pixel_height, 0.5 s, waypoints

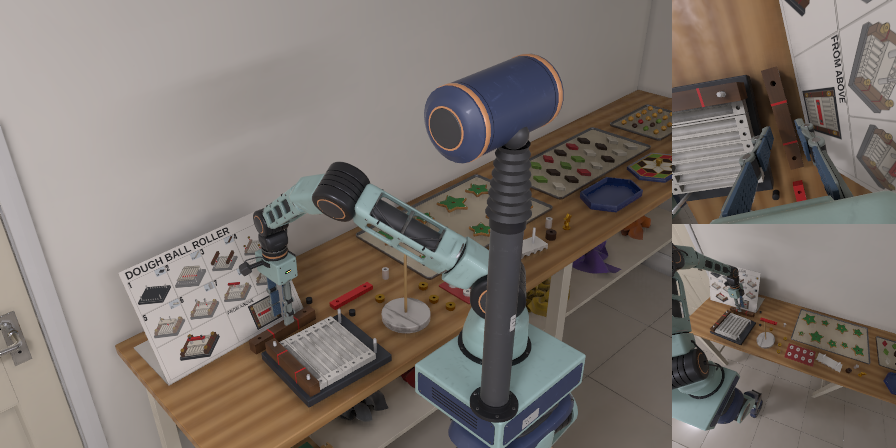R -212 1137 1438, -1 100 0, -66 -1 75, 41. Base. Camera 1210, -3 52 85, 100 6 0

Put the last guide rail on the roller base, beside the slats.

R281321040500500500499 B500500500
